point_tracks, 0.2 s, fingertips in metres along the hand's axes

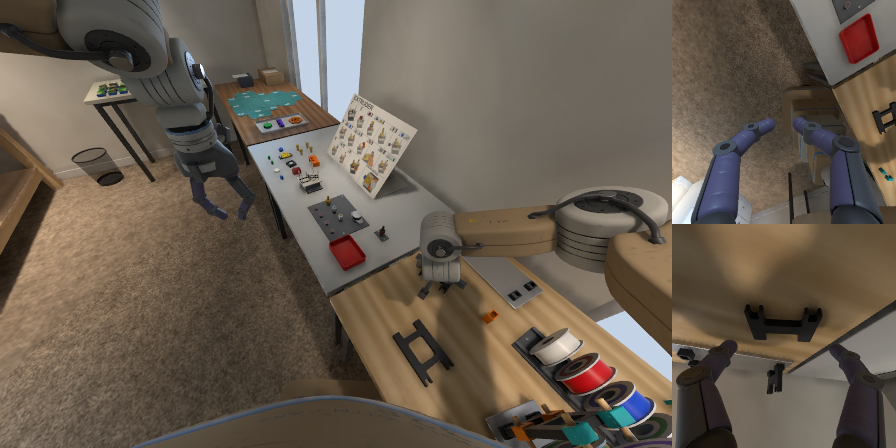R 303 138 657, 40 24 88, -72 -51 47, 110, tips 0 -63 146, 0 63 147. L -205 -21 441, 0 67 74, 100 2 -2, 20, tips 0 19 146, 0 -18 147. Base. Camera 1406, 0 -67 -74
0: (438.7, 267.2, 0.551)
1: (460.1, 284.0, 0.627)
2: (418.7, 257.0, 0.688)
3 thumb: (0.000, -0.063, 0.146)
4 index: (0.000, 0.063, 0.147)
10: (204.3, 158.5, 0.352)
11: (240.8, 212.7, 0.440)
12: (220.6, 212.2, 0.441)
13 thumb: (0.000, 0.019, 0.146)
14 index: (0.000, -0.018, 0.147)
base: (0.000, 0.000, 0.000)

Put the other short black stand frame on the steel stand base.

0: (438.0, 268.2, 0.554)
1: (459.1, 285.3, 0.630)
2: (418.2, 258.1, 0.691)
10: (205.0, 158.7, 0.352)
11: (241.4, 212.8, 0.440)
12: (221.0, 212.3, 0.441)
13 thumb: (0.000, 0.018, 0.146)
